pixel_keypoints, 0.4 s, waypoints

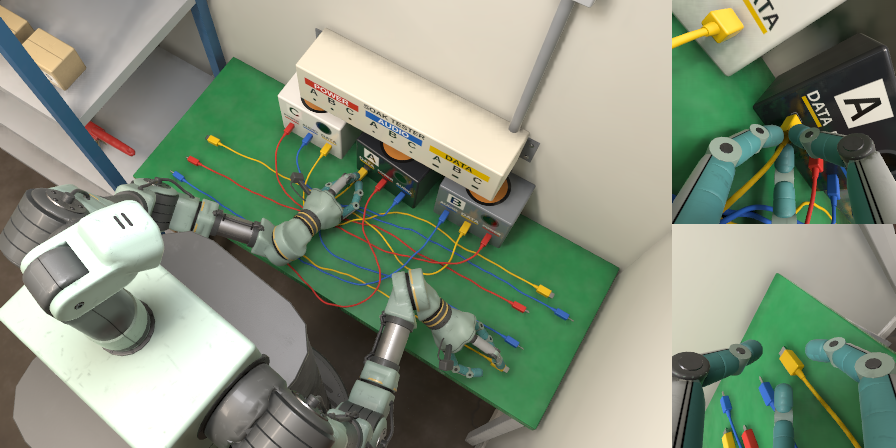R 307 275 1311, 70 63 34, -45 2 89, 44, tips 0 -30 147, 26 15 147, -26 15 146. L 40 -96 1475, 63 -58 52, 15 -56 -81, 7, tips 0 14 146, 8 -4 147, -10 -6 147. Base. Camera 1372, -3 -38 -93

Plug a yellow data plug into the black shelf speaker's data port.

R612651500662706498639698502t500500500i501500500m500500500 L485475495521421490517440500t500474485i470517473m531518474 B500500500
